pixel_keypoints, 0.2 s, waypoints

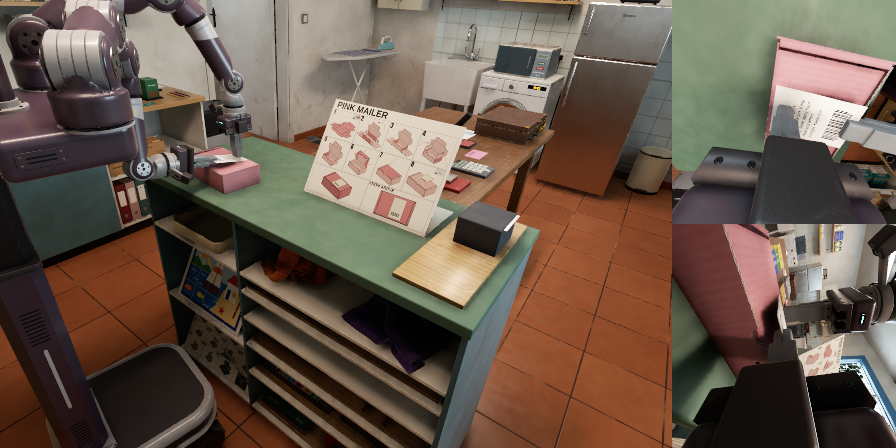R -385 -199 1248, 67 -21 71, 14 -91 -40, 0. L -321 -231 1308, -5 86 50, -69 34 -64, 0. Base. Camera 551, 4 -87 -50

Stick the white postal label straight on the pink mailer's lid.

R339409499376406498376400501 L398343504398398504404396504 B500500500
